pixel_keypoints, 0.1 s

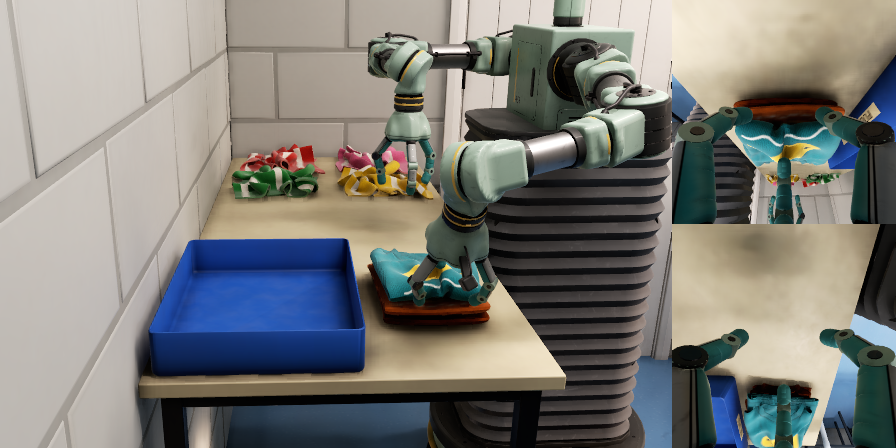R 147 -90 1444, 0 95 31, 90 14 -41, 90, tips 0 -53 147, 46 27 146, -46 26 146. L 170 96 1071, -5 69 72, -85 35 -39, 80, tips 0 48 147, 42 -24 146, -42 -24 147. Base. Camera 506, 1 -95 -31

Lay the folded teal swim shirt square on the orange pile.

R570350500543430501594439499t500500500i500500500m500501500 L621495497582601489634563494t500500500i500499501m500500500 B500500500
